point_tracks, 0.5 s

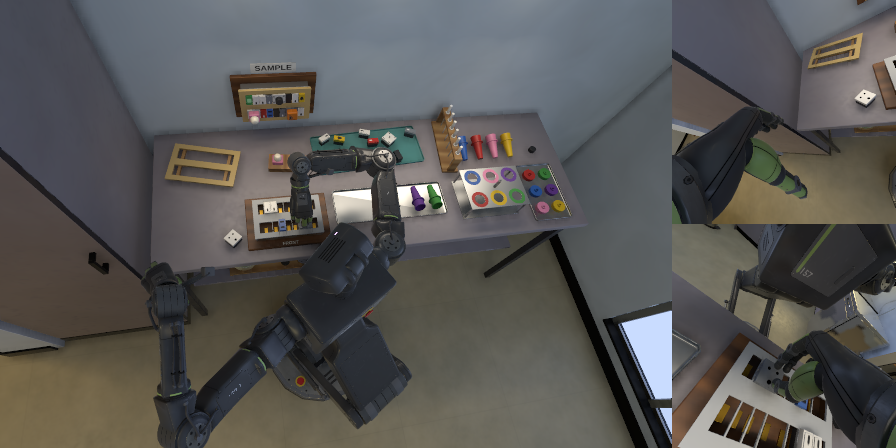R -112 -22 1420, -12 42 90, 16 90 -40, 14, tips 15 30 125, 24 58 126, 6 61 125, -10 41 66, -21 39 60. L -435 164 1060, -11 42 90, 63 73 -26, 96, tips 15 12 123, 21 -106 124, 4 -106 125, -13 -107 122, -28 -104 102. Base. Camera 1377, 11 -42 -90
0: (305.7, 201.4, 1.312)
1: (303.3, 212.7, 1.427)
2: (304.5, 221.3, 1.413)
3: (0.015, 0.030, 0.125)
4: (0.024, 0.058, 0.126)
5: (0.006, 0.061, 0.125)
6: (-0.010, 0.041, 0.066)
7: (-0.021, 0.039, 0.060)
10: (160.4, 270.0, 0.952)
11: (184.7, 300.9, 1.044)
12: (162.3, 267.6, 1.075)
13: (0.015, 0.012, 0.123)
14: (0.021, -0.106, 0.124)
15: (0.004, -0.106, 0.125)
16: (-0.013, -0.107, 0.122)
17: (-0.028, -0.104, 0.102)
base: (0.000, 0.000, 0.000)

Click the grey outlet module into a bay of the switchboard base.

0: (305.5, 201.4, 1.312)
1: (303.5, 214.5, 1.424)
2: (304.2, 219.4, 1.416)
3: (0.015, 0.041, 0.125)
4: (0.024, 0.050, 0.126)
5: (0.007, 0.051, 0.125)
6: (-0.010, 0.041, 0.065)
7: (-0.021, 0.039, 0.059)
10: (160.2, 270.0, 0.952)
11: (184.5, 300.9, 1.045)
12: (162.1, 267.6, 1.075)
